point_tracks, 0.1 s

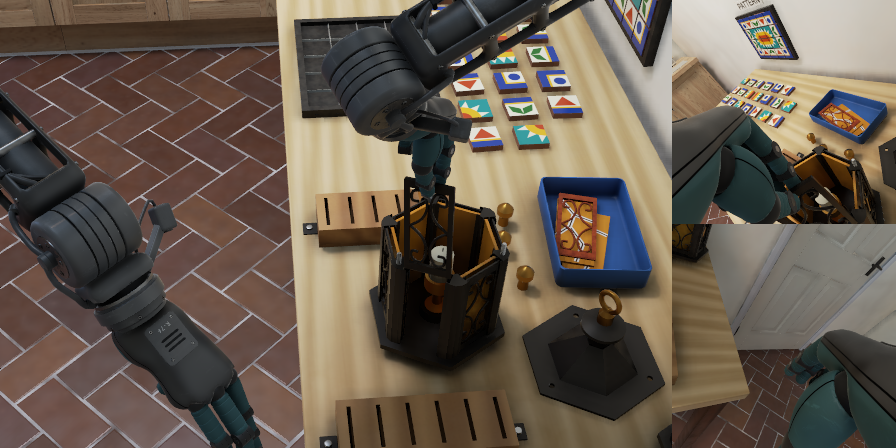R -127 188 885, 0 73 69, 77 43 -46, 96, tips 15 -12 123, 21 106 124, 4 106 125, -13 107 122. L 103 -47 989, 8 73 68, -40 64 -65, 0, tips 15 -38 124, 23 -52 126, 7 -52 125, -10 -42 56. Base. Camera 1752, 0 -72 -69
0: (191.6, 336.3, 0.802)
1: (165.0, 384.2, 0.912)
2: (248.6, 446.9, 0.858)
3: (0.015, -0.012, 0.123)
4: (0.021, 0.106, 0.124)
5: (0.004, 0.106, 0.125)
6: (-0.013, 0.107, 0.122)
10: (428.4, 89.3, 0.908)
11: (426.2, 186.0, 0.982)
12: (432.3, 174.8, 0.995)
13: (0.015, -0.038, 0.124)
14: (0.023, -0.052, 0.126)
15: (0.007, -0.052, 0.125)
16: (-0.010, -0.042, 0.056)
base: (0.000, 0.000, 0.000)

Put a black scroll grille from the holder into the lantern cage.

0: (191.4, 336.3, 0.802)
1: (164.8, 384.2, 0.911)
2: (248.5, 447.0, 0.858)
10: (427.2, 94.2, 0.909)
11: (426.5, 189.2, 0.985)
12: (432.9, 177.8, 0.998)
13: (0.017, -0.054, 0.118)
14: (0.021, -0.044, 0.123)
15: (0.006, -0.045, 0.121)
16: (-0.010, -0.042, 0.057)
